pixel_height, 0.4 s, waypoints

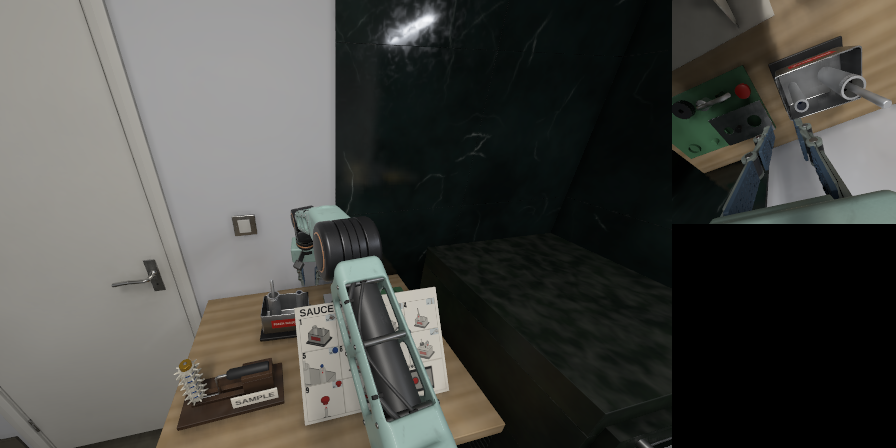R -95 561 728, -1 97 25, -100 0 -6, 36. Base. Camera 754, 0 43 90, 100 0 0

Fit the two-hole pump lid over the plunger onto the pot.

R344287106524491503500 B500500500
